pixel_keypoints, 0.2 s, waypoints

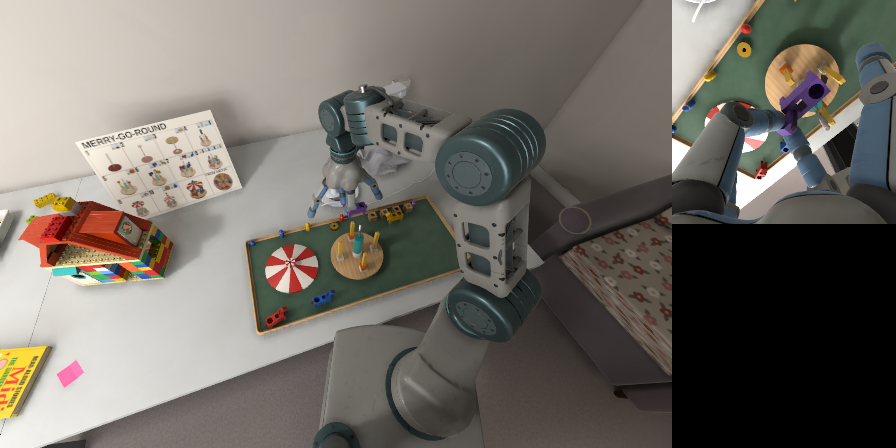R 27 -55 712, 6 62 78, 29 74 -61, 4, tips 0 -11 156, 98 0 156, 0 12 157, -98 0 156. Base. Head 8 55. Camera 1526, 0 -57 -82

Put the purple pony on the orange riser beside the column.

R507423518507471512509476519t500518489i499500500m500472481r500500500
